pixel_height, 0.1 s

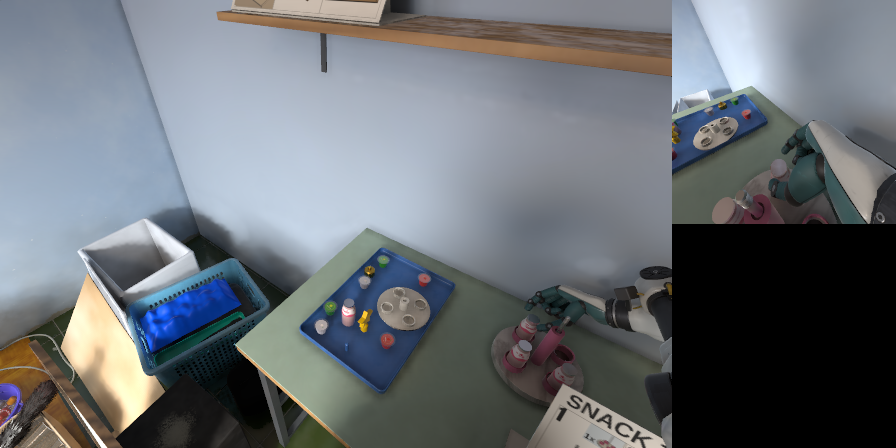R 470 637 457, -67 74 -1, 0 2 100, 25, tips 15 19 124, 15 75 125, 6 43 74, -10 40 66, -21 39 59. Base. Head -14 37. Camera 739, 0 62 78, 100 0 0

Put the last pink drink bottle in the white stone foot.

R539310124500498499499t500500500i500500500m500500499r500500499l500500499 B500500500 E500500
